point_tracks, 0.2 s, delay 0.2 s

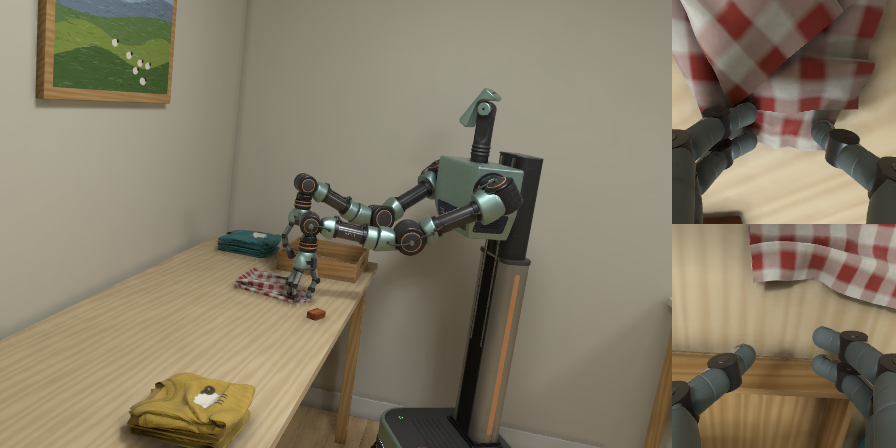R -138 88 2242, -14 97 20, -99 -15 4, 41, tips 0 -30 145, 12 29 147, -12 28 147. L -107 227 2013, -12 97 20, 71 -6 70, 40, tips 0 29 145, 12 -28 147, -12 -28 147. Base. Camera 646, 12 -97 -19
0: (300.4, 214.8, 2.219)
1: (304.7, 248.9, 2.241)
2: (287.7, 246.3, 2.243)
3: (0.000, -0.030, 0.145)
4: (0.012, 0.029, 0.147)
5: (-0.012, 0.028, 0.147)
10: (305.5, 257.9, 1.990)
11: (308.3, 292.8, 2.034)
12: (294.4, 295.3, 1.992)
13: (0.000, 0.029, 0.145)
14: (0.012, -0.028, 0.147)
15: (-0.012, -0.028, 0.147)
base: (0.000, 0.000, 0.000)

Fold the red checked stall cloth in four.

5: (-0.012, 0.029, 0.147)
10: (305.2, 259.5, 1.990)
11: (308.0, 294.3, 2.035)
12: (294.1, 296.9, 1.993)
15: (-0.012, -0.028, 0.146)
